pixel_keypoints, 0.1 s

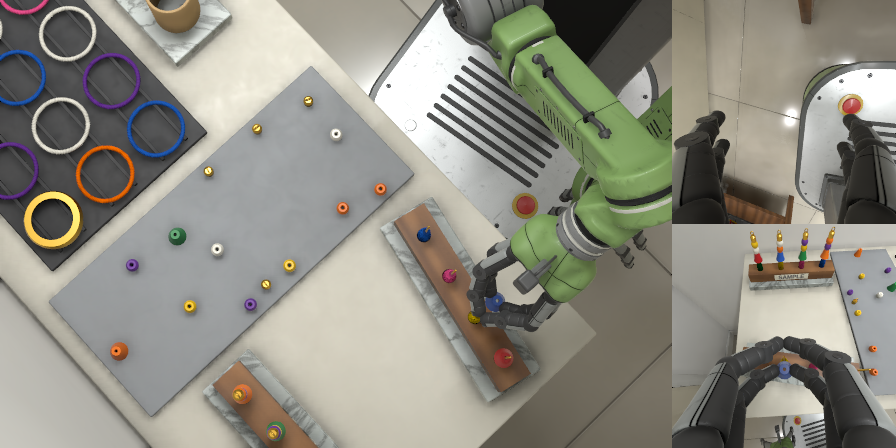R 179 93 1208, -48 52 70, -65 -75 11, 0, tips 18 -7 146, 18 6 146, -18 13 147, -18 -13 146. L 434 9 1769, 18 24 95, -79 -54 29, 126, tips 18 74 147, 18 -74 147, -18 -74 147, -18 74 147. Base. Camera 2146, 0 -14 -99

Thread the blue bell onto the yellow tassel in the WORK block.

R717545499t500502499i500497499m500494498r500507498 L761479500 B500500500
